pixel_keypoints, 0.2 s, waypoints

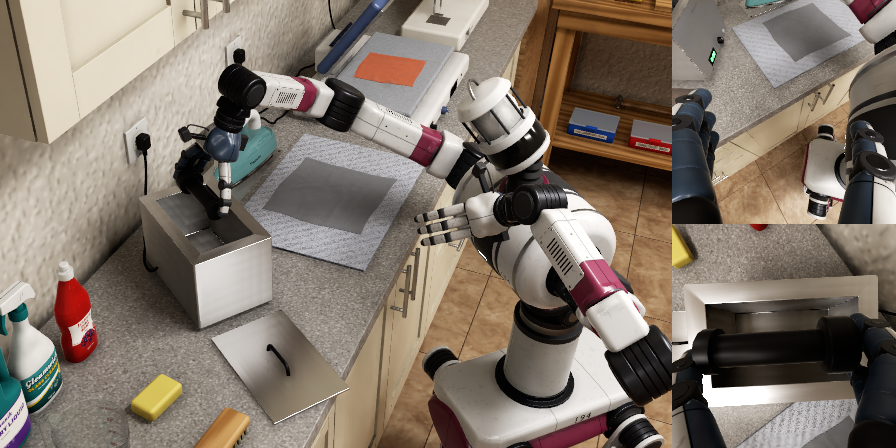R -272 -69 1737, -39 84 37, -56 -54 63, 126, tips 0 -85 138, 23 66 146, 0 81 142, -23 66 147. L 230 -7 1651, -50 12 86, 83 -24 51, 126, tips 0 76 145, 23 -74 147, 0 -74 147, -23 -74 147. Camera 1236, 3 -80 -60

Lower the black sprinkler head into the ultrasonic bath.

R385372500382477500349421500t500518509i500482503m500492504r500485503 L657482500
